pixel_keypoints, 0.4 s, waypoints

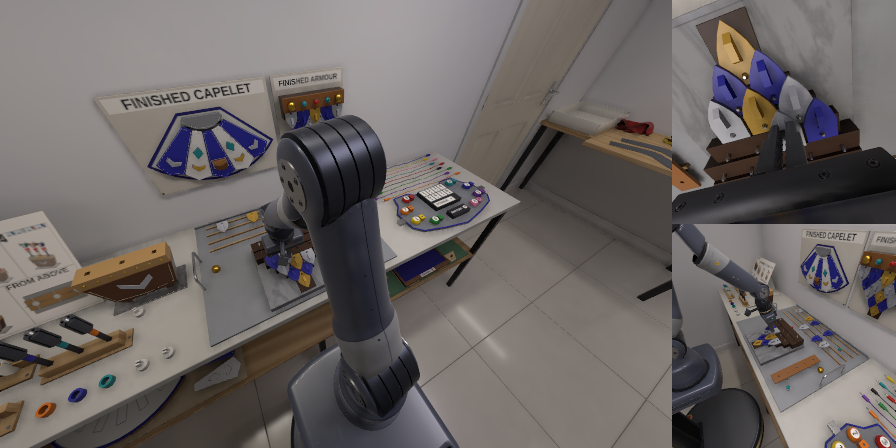R -163 102 734, -9 56 82, -89 33 -32, 7. Base. Camera 675, 0 -70 -72

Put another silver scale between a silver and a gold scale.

R446518504456542507444549501 B500500500
